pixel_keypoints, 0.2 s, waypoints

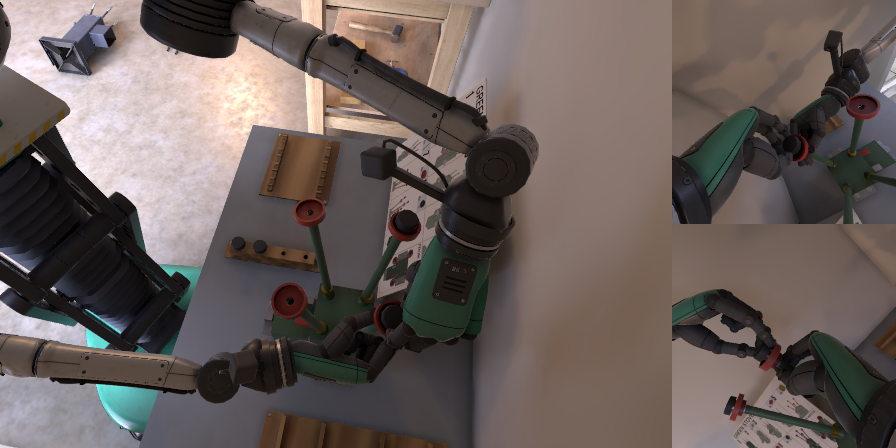R 68 113 555, 65 -68 34, 75 65 -13, 0, tips 17 49 121, 23 55 126, 7 46 120, -10 43 56, -22 42 51. L 80 107 499, -12 37 92, 23 -89 39, 6, tips 13 -37 122, 24 -70 126, 5 -46 118, -10 -43 56, -21 -42 51. Base. Camera 883, 2 -49 -87

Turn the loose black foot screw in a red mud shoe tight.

R485753494539632493554651492t502530478i496478490m497492495r500500500l500500500 L599605492566625492563650497t509463480i495535486m500506497r500500500l500501501 B500500500
